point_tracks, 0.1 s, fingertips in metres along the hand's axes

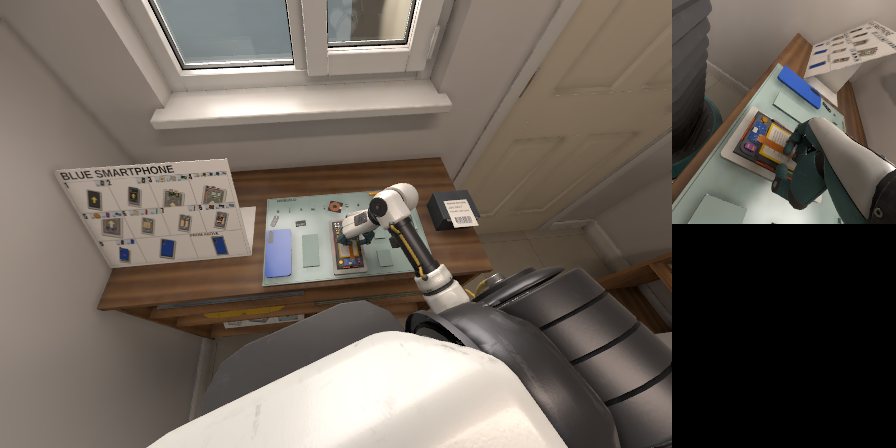R 59 61 752, 5 53 85, -100 5 2, 6, tips 18 31 107, 18 62 108, 6 44 74, -9 40 66, -22 39 59. Base. Camera 708, 1 -53 -85
0: (355.2, 222.3, 0.650)
1: (358.6, 242.8, 0.752)
2: (349.9, 243.2, 0.752)
3 thumb: (0.018, 0.031, 0.107)
4 index: (0.018, 0.062, 0.108)
5 middle: (0.006, 0.044, 0.074)
6 ring: (-0.009, 0.040, 0.066)
7 little: (-0.022, 0.039, 0.059)
base: (0.000, 0.000, 0.000)

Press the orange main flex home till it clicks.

0: (355.0, 223.3, 0.654)
1: (358.4, 243.6, 0.755)
2: (349.8, 244.0, 0.756)
3 thumb: (0.018, 0.032, 0.107)
5 middle: (0.006, 0.044, 0.075)
6 ring: (-0.010, 0.041, 0.065)
7 little: (-0.021, 0.039, 0.059)
